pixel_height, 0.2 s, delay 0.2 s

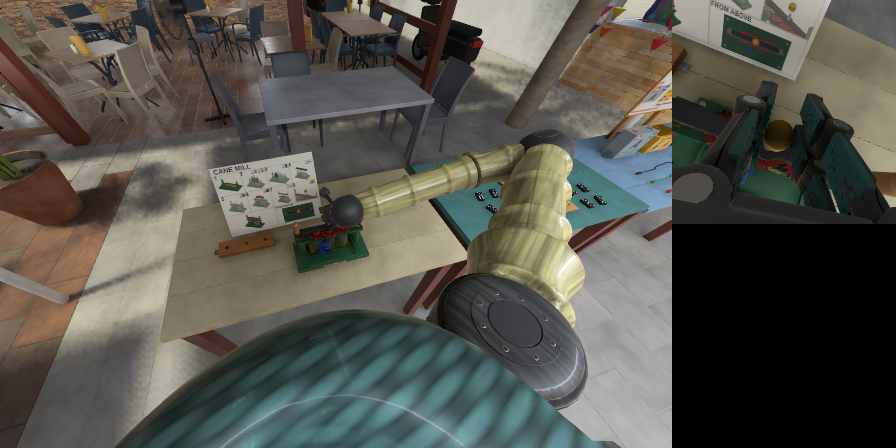R -30 617 556, -26 73 64, 92 -1 38, 24. Base. Head -33 51. Camera 841, 0 78 63, 100 0 0

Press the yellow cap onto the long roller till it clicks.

R327214213499499500476 B500500500
